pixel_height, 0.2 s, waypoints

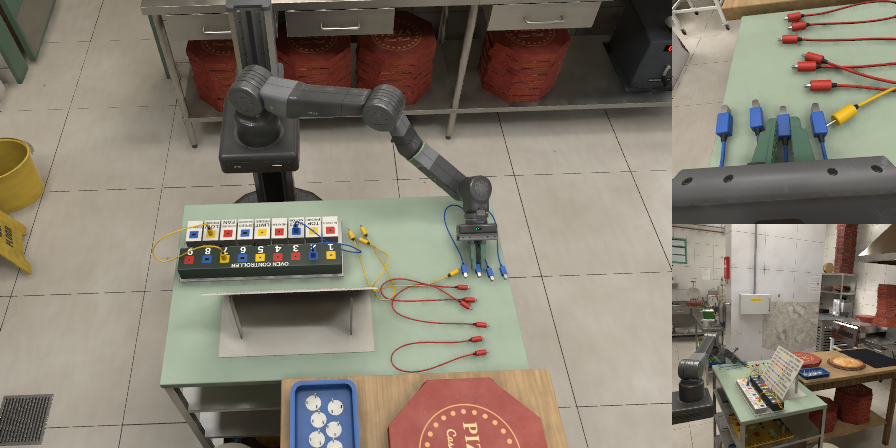R 399 1520 935, 3 57 -82, -100 0 -3, 14. Base. Camera 1536, -1 81 58, 100 1 0

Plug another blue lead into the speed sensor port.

R478262029502504494486 B500500500
